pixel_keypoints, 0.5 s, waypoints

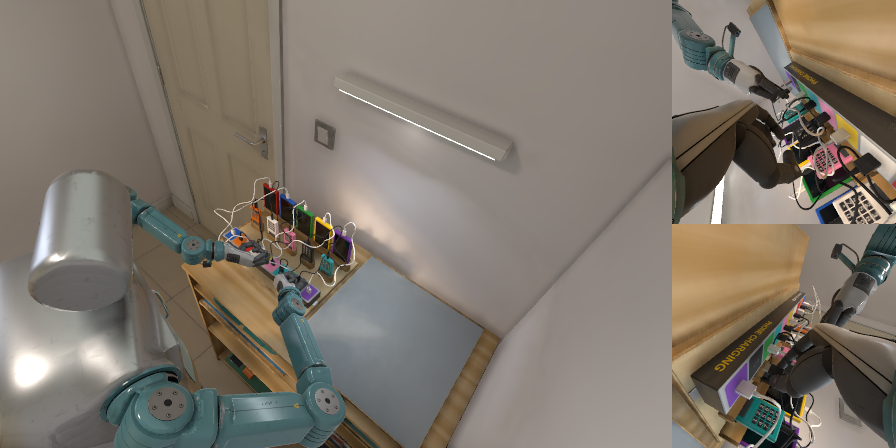R -121 179 1146, 48 -11 87, -81 -44 39, 3, tips 15 34 124, 16 60 125, 7 45 63. L -238 80 1169, 59 -34 73, -77 -50 39, 11, tips 18 -29 107, 18 -66 108, 6 -44 74. Base. Camera 1843, 9 -70 -71

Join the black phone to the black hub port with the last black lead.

R440597504464582505460580502t501509497i501490497m500500500 L400558502426533500430538503t500500500i500500500m500500500 B500500500
